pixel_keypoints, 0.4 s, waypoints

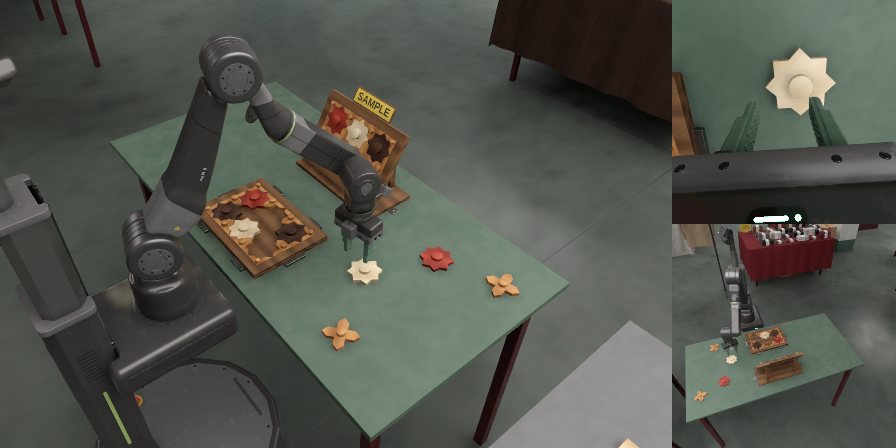R 52 67 1401, 0 74 68, 75 45 -49, 50. Base. Camera 1061, 0 -74 -67

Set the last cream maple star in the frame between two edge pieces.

R530497504517540503539561503 B500500500
